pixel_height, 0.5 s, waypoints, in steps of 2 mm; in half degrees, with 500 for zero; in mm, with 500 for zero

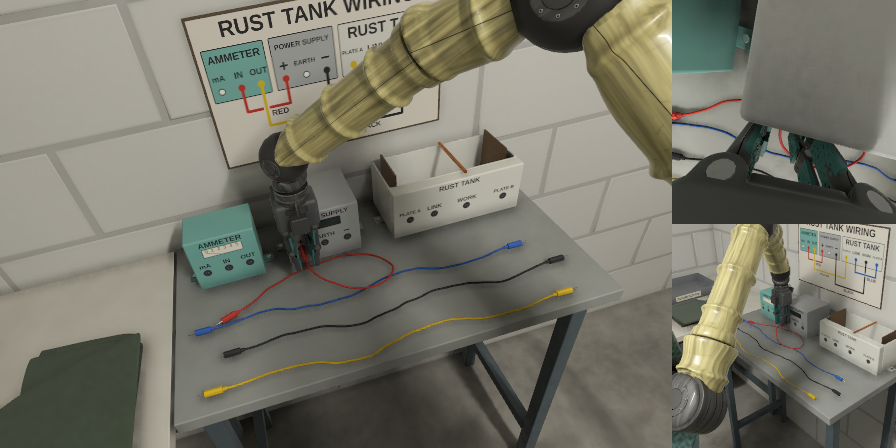R -134 625 662, -1 100 1, 97 0 26, 25. Camera 1503, -7 64 77, 99 11 0

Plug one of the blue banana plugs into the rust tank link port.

R297250453513492507504
